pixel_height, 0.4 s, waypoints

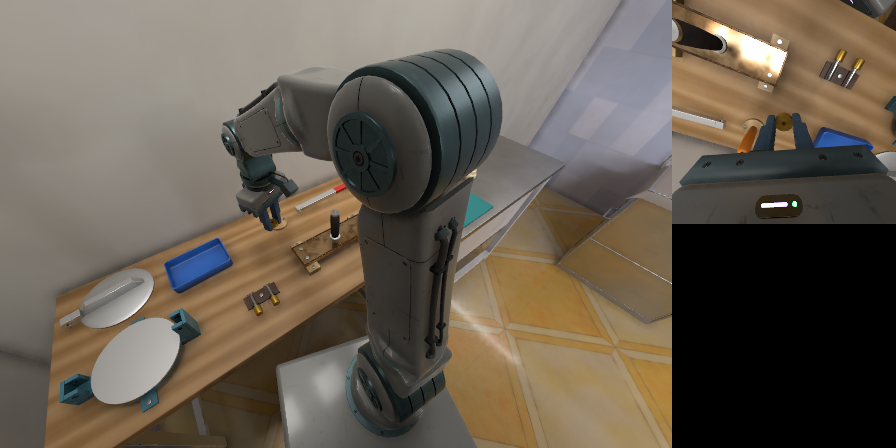R -159 445 414, 1 100 -1, -48 0 -87, 23. Camera 580, 0 74 67, 100 0 0

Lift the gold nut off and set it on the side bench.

R266245049501542500477
